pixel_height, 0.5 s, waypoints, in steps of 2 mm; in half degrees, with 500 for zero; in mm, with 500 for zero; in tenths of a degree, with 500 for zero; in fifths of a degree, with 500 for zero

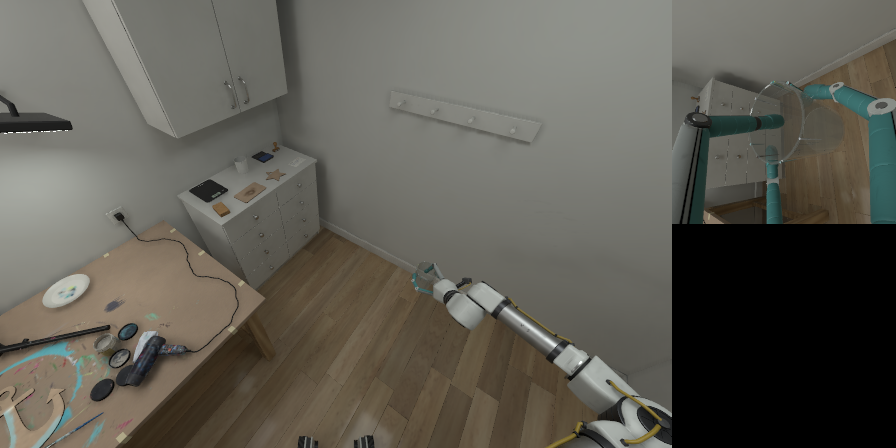R 354 877 596, -8 54 84, 3 84 -54, 49, tips 0 -6 191, 44 6 199, -41 6 199. Base. Head 0 45. Camera 1949, 0 71 71, 100 1 0

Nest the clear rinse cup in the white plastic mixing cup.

R424272536500500500484i452491488m547491487 B619471565 E500500
